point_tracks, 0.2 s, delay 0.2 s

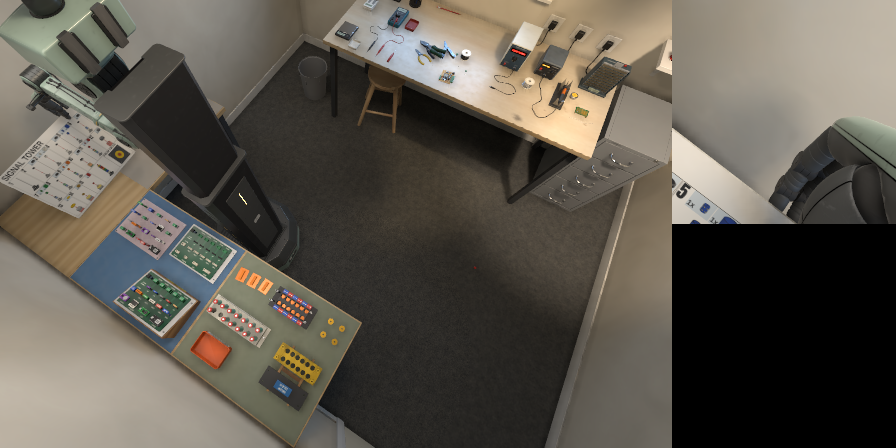R -1205 -485 1273, 0 34 94, -91 -39 14, 14, tips 22 39 148, 28 73 150, 6 73 149, -17 73 145. Base. Camera 2076, 0 -34 -94
0: (36.2, 92.7, 1.160)
1: (65.8, 114.7, 1.271)
2: (59.8, 112.1, 1.276)
3: (0.022, 0.039, 0.148)
4: (0.028, 0.073, 0.150)
5: (0.006, 0.073, 0.149)
6: (-0.017, 0.073, 0.145)
base: (0.000, 0.000, 0.000)

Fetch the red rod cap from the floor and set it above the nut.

0: (25.9, 84.7, 1.122)
1: (60.6, 109.5, 1.229)
2: (48.0, 104.0, 1.240)
3: (0.019, 0.019, 0.149)
4: (0.027, 0.092, 0.150)
5: (0.006, 0.092, 0.150)
6: (-0.016, 0.092, 0.145)
